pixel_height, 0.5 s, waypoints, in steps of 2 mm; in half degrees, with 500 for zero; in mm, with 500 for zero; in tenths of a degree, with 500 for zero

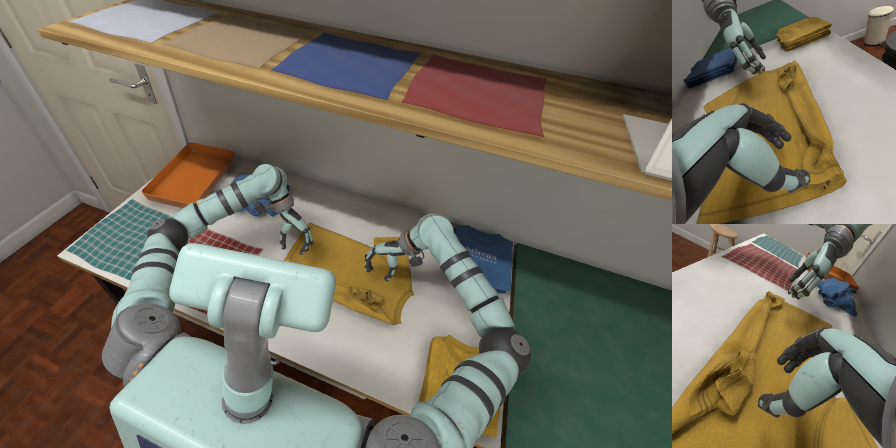R 152 760 524, -13 95 -30, -82 7 57, 40, tips 13 13 104, 18 66 105, 3 65 105. L -82 764 603, -17 90 -40, -98 -11 17, 40, tips 13 -13 105, 18 -65 106, 4 -66 105. Base. Camera 1641, 4 74 67, 100 -5 0

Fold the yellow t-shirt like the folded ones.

R378268445506504496501t500499500i500500500m500500500 L293243444507498498499t500500500i500500500m500499500 B500500500
